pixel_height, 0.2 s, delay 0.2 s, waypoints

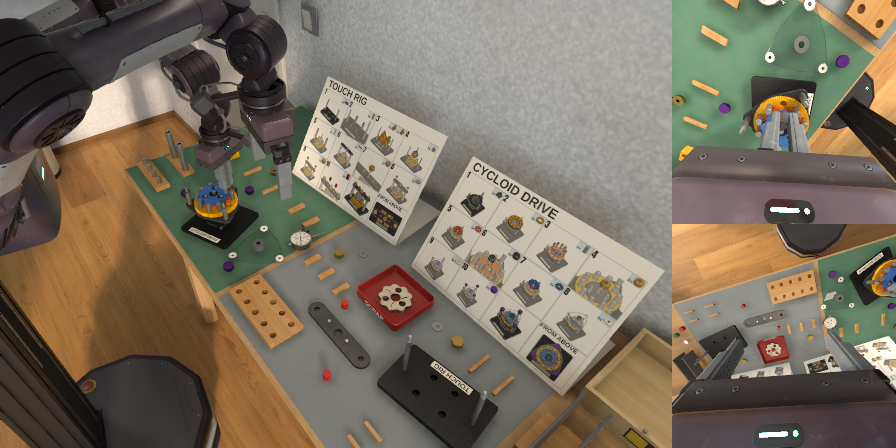R -107 469 631, 0 100 0, -45 0 89, 110. L -267 706 907, 0 100 0, -48 0 -87, 10. Base. Camera 869, 0 68 73, 100 0 0

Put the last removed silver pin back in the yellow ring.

R271171399500500500500 L225183156500500500490 B501500500
